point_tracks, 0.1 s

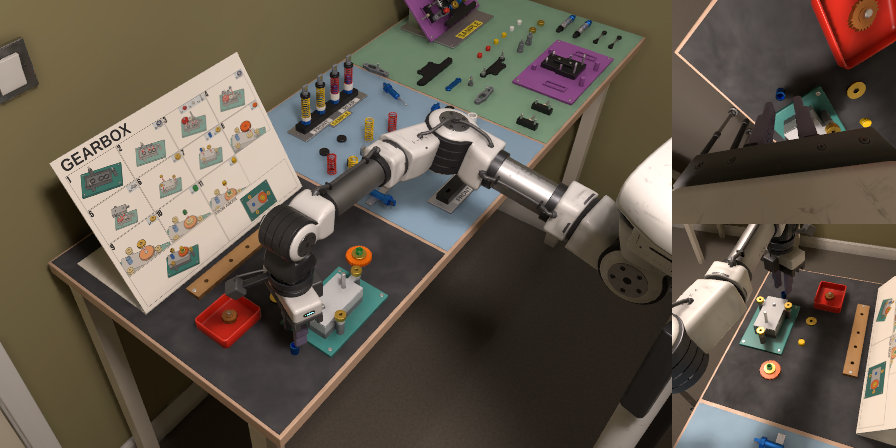R -66 172 1109, 0 71 70, -48 -62 62, 27. Camera 952, 0 -71 -70
0: (290.7, 280.9, 1.024)
1: (300.7, 339.9, 1.094)
2: (287.9, 319.2, 1.123)

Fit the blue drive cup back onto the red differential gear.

0: (289.6, 289.7, 1.029)
1: (303.8, 345.0, 1.103)
2: (282.7, 329.7, 1.124)
